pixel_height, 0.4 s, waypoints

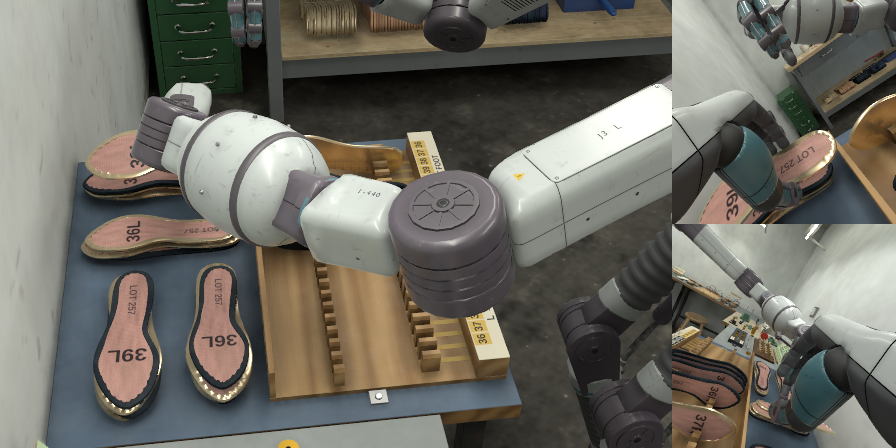R -127 768 1334, 5 83 -55, -2 -55 -83, 37, tips 21 29 153, 30 86 155, 6 87 154. L -208 886 1200, -5 92 39, 8 39 -92, 51, tips 22 -21 153, 29 -92 154, 5 -93 154. Base. Camera 993, 0 66 75, 100 -1 0

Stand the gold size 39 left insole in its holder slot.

R214058233488495505501t500500500i500500499m500500500 L226148150531500503485t502478496i500515497m500508498 B500500500
